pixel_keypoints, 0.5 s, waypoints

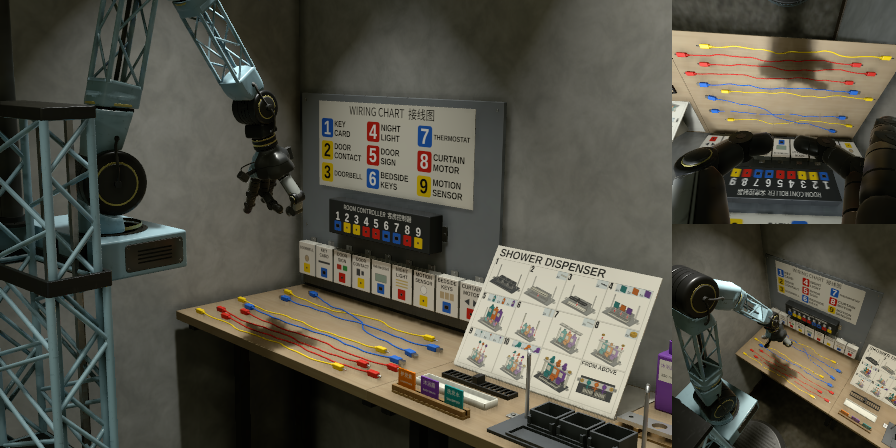R -126 -28 2180, 24 90 38, -65 -14 74, 24, tips 0 -25 158, 30 119 162, 0 22 160, -30 121 160. Base. Camera 700, 0 -98 -18

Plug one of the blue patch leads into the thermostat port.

R437444504455510502442506505t500500500i500501498m500500500r500504496 B500500500
